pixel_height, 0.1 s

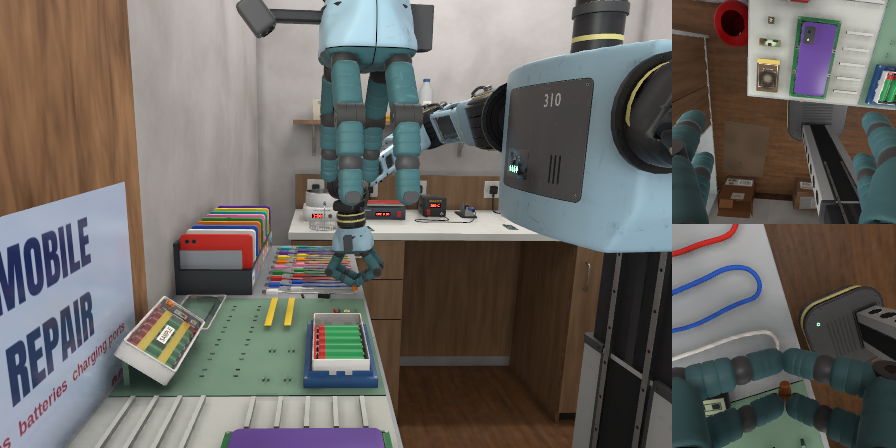R 48 334 978, 10 100 3, 96 -9 -26, 0, tips 18 -7 109, 19 6 109, -19 9 110, -19 -8 110. L 21 36 372, 0 100 0, -12 0 99, 112, tips 19 66 131, 19 -66 131, -19 -66 131, -19 66 131. Base. Camera 351, 0 20 98, 100 -1 0

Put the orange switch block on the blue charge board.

R356285020503519484501t500502499i500498499m500496498r500504498 L361174314 B500500500
